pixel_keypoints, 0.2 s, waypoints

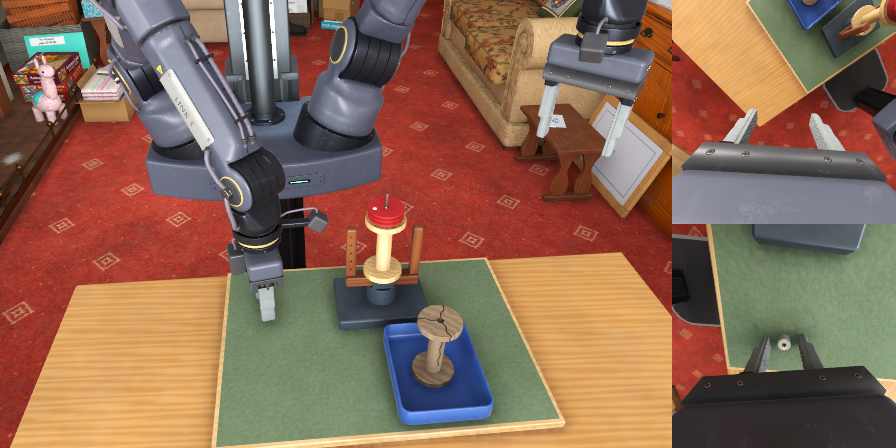R -110 121 867, 0 80 59, 28 57 -77, 40. L 319 -117 741, -1 80 60, -80 -36 48, 76. Base. Camera 642, 0 -80 -60

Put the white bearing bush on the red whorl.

R422524500427607482430621518 L763234500702353500774383500 B500500500
